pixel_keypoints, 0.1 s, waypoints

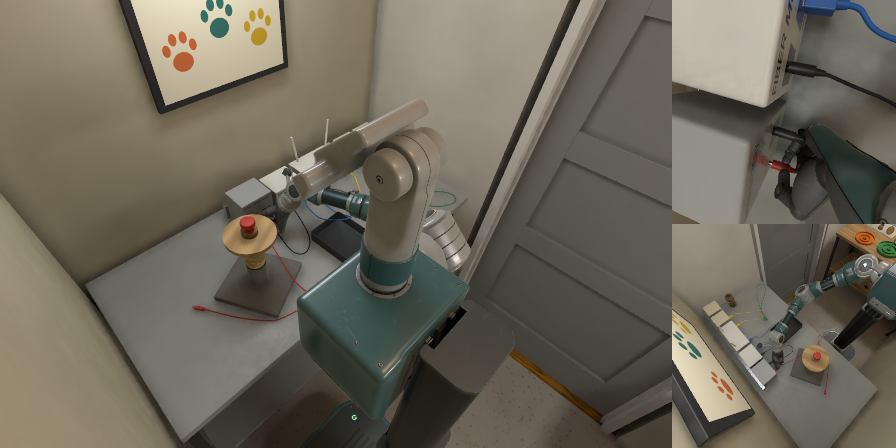R -271 4 1256, -93 37 3, 22 50 84, 0, tips 16 36 106, 18 57 108, 7 45 63, -10 43 56, -22 41 51. Base. Camera 961, 2 -69 -73

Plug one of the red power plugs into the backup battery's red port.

R449478503415494499419500506t504520487i504482488m500500500r500500500l501499501 B500500500
